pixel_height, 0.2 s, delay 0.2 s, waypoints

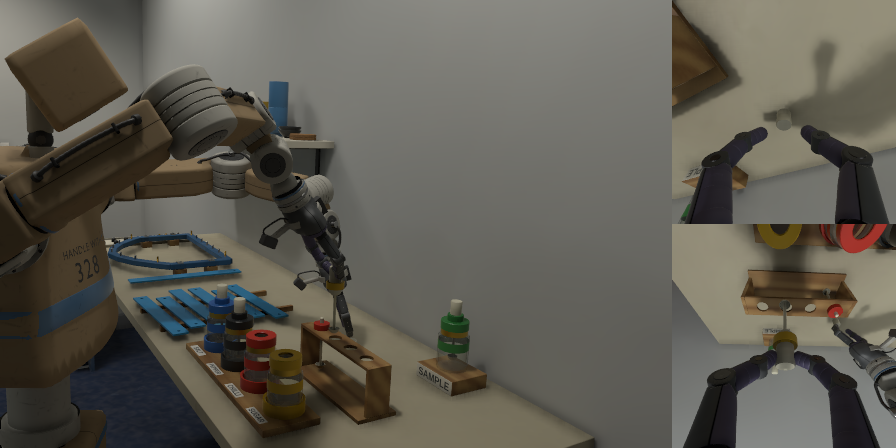R 9 277 1060, 46 84 29, -51 -2 86, 14, tips 0 -14 144, 0 17 145. L 44 469 1317, 29 96 4, -14 0 99, 38, tips 0 28 146, 0 -27 147. Base. Camera 527, 1 18 98, 100 -4 0

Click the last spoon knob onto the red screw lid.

R333270251500499500486t500538474i500446455 L348332041500500500501t500500500i500500500 B500500500
